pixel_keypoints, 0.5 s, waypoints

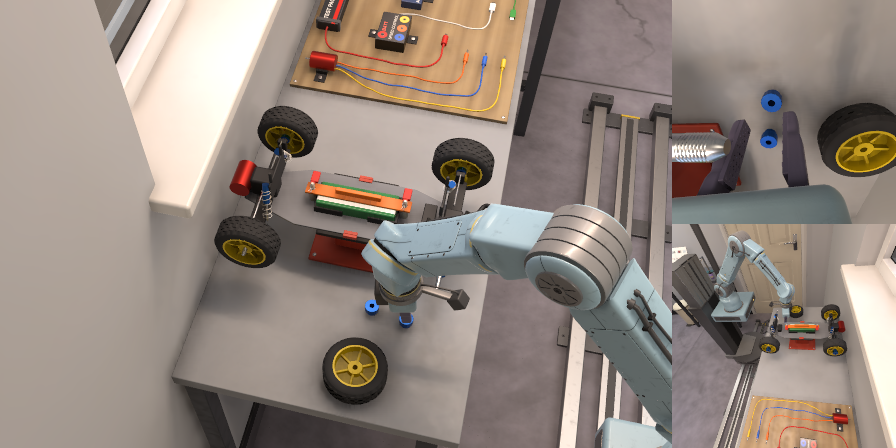R 117 149 1381, 15 55 82, -7 83 -55, 35. Base. Camera 1301, -2 -55 -83

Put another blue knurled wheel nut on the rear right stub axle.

R562598527568629525567671525 B500500500
